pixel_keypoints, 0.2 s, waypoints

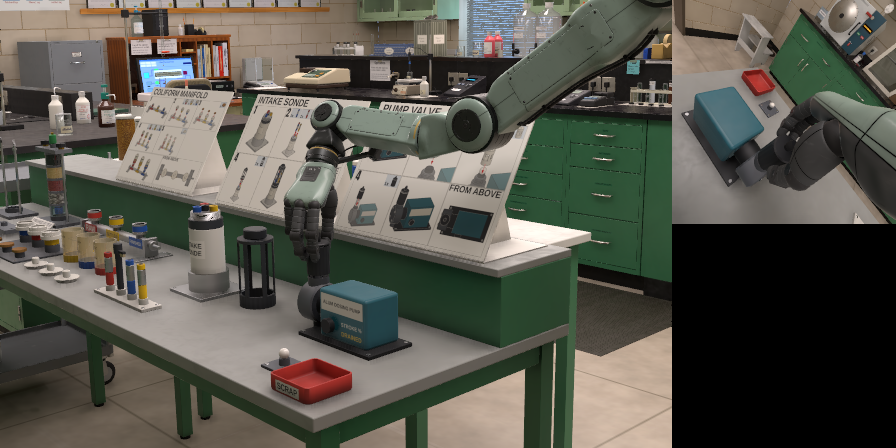R -36 46 1772, 3 98 21, -43 20 -88, 49, tips 20 22 149, 31 90 150, 8 90 150, -13 49 79. Base. Camera 578, -2 -98 -21

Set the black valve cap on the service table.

R479443500491529497470539504t500499500i500500500m500500500r500500500 B500500500
